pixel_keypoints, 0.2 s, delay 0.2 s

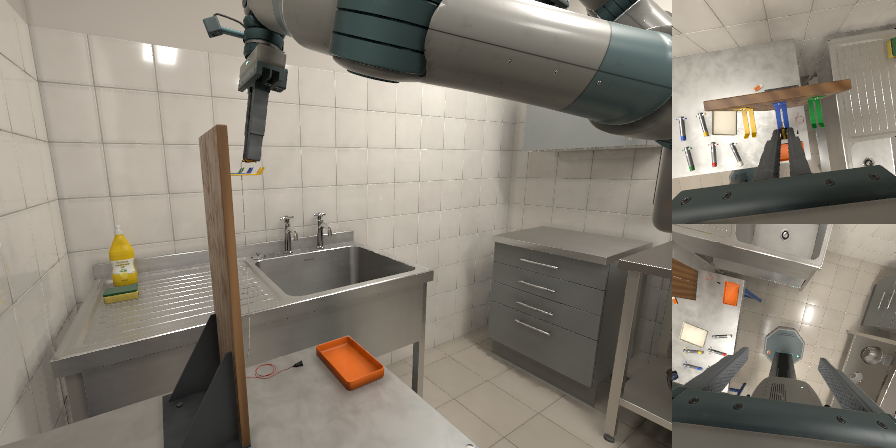R 463 -370 716, 2 98 18, 83 -11 55, 128. L -152 -127 569, -13 99 10, -49 -15 86, 13. Camera 469, -2 -98 -18

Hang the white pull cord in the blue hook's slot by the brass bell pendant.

R706170500684248500715264500 L410297483401400474404400492
